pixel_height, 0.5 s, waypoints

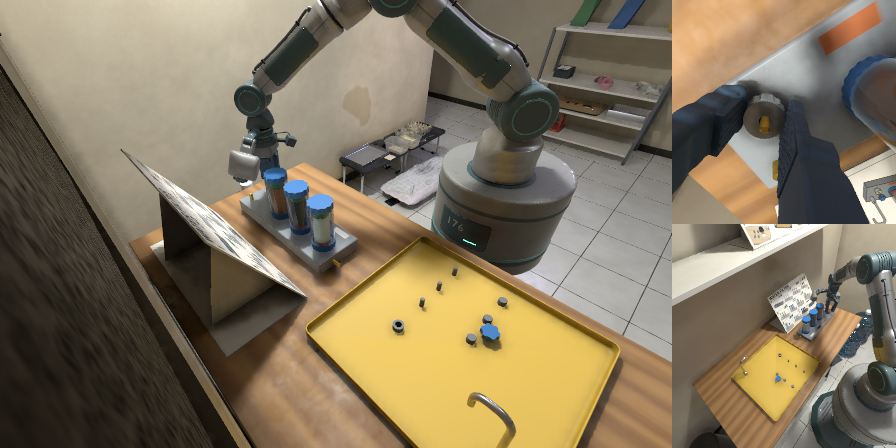R -200 502 776, 3 100 -7, -9 -7 -99, 29. Base. Camera 569, -3 64 77, 100 4 0

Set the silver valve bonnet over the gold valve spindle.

R272190060500500500472
